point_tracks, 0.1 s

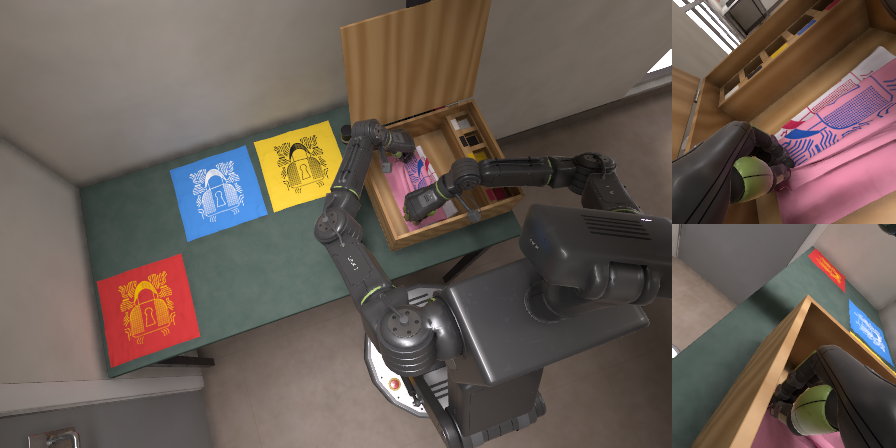R 231 -11 1218, 2 32 95, -93 34 -10, 0, tips 16 41 124, 22 49 125, 6 49 126, -12 47 122, -28 49 109. L 192 -192 1283, 4 33 94, -94 32 -7, 0, tips 15 -58 121, 22 -66 126, 3 -62 124, -13 -59 121, -27 -60 109. Base. Camera 1194, -3 -32 -95
0: (423.0, 204.0, 1.104)
1: (418.6, 217.9, 1.219)
2: (412.3, 220.3, 1.217)
3: (0.016, 0.041, 0.124)
4: (0.022, 0.049, 0.125)
5: (0.006, 0.049, 0.126)
6: (-0.012, 0.047, 0.122)
7: (-0.028, 0.049, 0.109)
10: (402.9, 139.0, 1.170)
11: (395.5, 160.5, 1.282)
12: (401.6, 158.4, 1.284)
13: (0.015, -0.058, 0.121)
14: (0.022, -0.066, 0.126)
15: (0.003, -0.062, 0.124)
16: (-0.013, -0.059, 0.121)
17: (-0.027, -0.060, 0.109)
base: (0.000, 0.000, 0.000)

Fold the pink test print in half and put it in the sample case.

0: (422.7, 204.1, 1.105)
1: (418.4, 218.1, 1.220)
2: (412.0, 220.5, 1.218)
3: (0.020, 0.075, 0.106)
4: (0.019, 0.029, 0.115)
5: (0.006, 0.036, 0.120)
10: (402.0, 139.2, 1.170)
11: (394.6, 160.6, 1.283)
12: (400.8, 158.6, 1.284)
13: (0.019, -0.082, 0.107)
14: (0.020, -0.045, 0.119)
15: (0.005, -0.055, 0.122)
17: (-0.027, -0.061, 0.109)
